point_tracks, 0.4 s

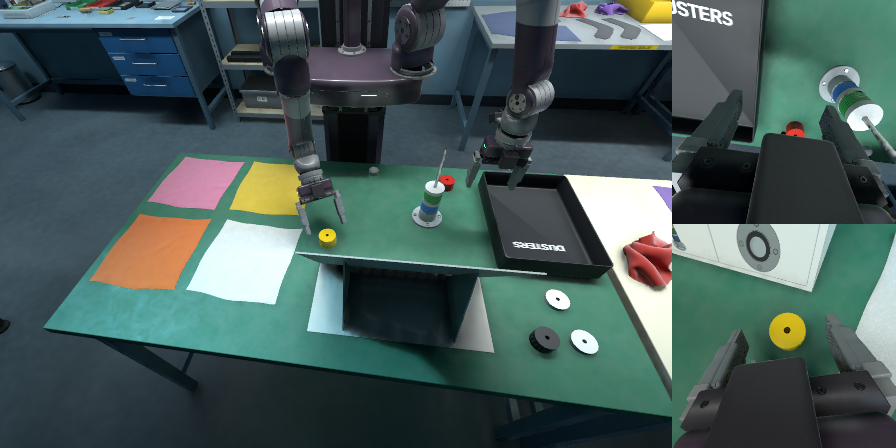R -29 3 847, 29 95 9, -93 30 -21, 94. L 398 -108 776, 4 65 76, -99 -8 12, 94. Base. Camera 1503, -4 -65 -76
0: (312.0, 182.8, 0.836)
1: (343.3, 218.0, 0.859)
2: (305.3, 230.2, 0.835)
10: (508.0, 141.4, 0.684)
11: (466.4, 179.7, 0.783)
12: (512.9, 182.7, 0.769)
base: (0.000, 0.000, 0.000)

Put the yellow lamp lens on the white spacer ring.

0: (314.0, 193.3, 0.847)
1: (344.8, 227.8, 0.870)
2: (307.3, 240.0, 0.846)
10: (507.9, 141.4, 0.684)
11: (466.2, 179.8, 0.782)
12: (512.8, 182.8, 0.769)
